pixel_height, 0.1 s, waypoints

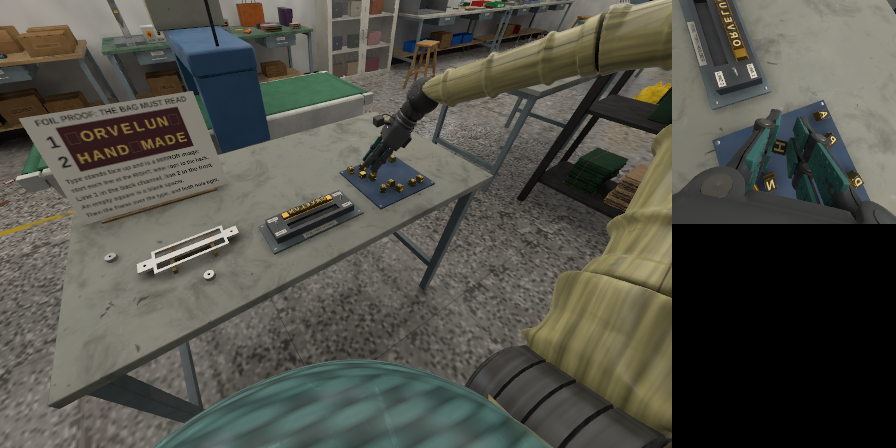R 115 437 702, -49 87 4, 7 -1 100, 19. Base. Camera 541, 0 72 70, 100 0 0

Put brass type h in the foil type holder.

R342181102500447501481 B500500500
